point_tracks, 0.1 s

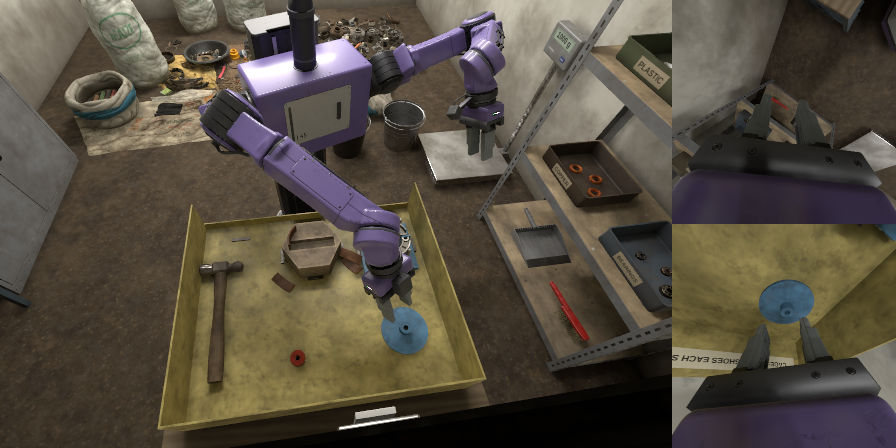R 129 175 679, 28 77 58, 74 -56 38, 43. L 364 -182 812, 23 80 56, -35 -46 81, 35. Base. Camera 756, 0 -56 -83
0: (385.1, 266.6, 0.610)
1: (385.7, 315.5, 0.667)
2: (405.7, 296.0, 0.691)
10: (479.9, 103.2, 0.746)
11: (471.4, 147.9, 0.835)
12: (487.1, 154.1, 0.790)
base: (0.000, 0.000, 0.000)

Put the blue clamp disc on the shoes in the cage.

0: (384.9, 266.7, 0.611)
1: (385.7, 315.7, 0.668)
2: (405.6, 296.2, 0.692)
10: (479.8, 103.2, 0.746)
11: (471.3, 147.9, 0.835)
12: (487.1, 154.0, 0.790)
